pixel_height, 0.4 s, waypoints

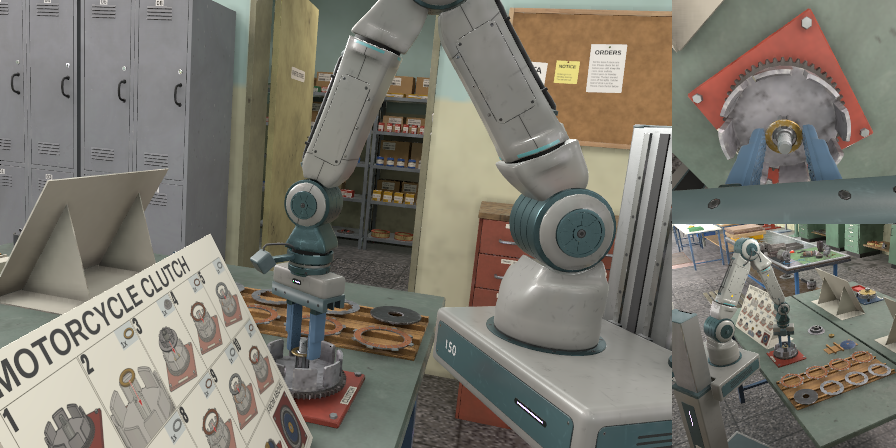R -23 340 835, 0 100 0, -73 0 68, 35. Base. Camera 415, 1 17 98, 100 -8 0

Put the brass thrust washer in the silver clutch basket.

R302352065500500500465 B500500500
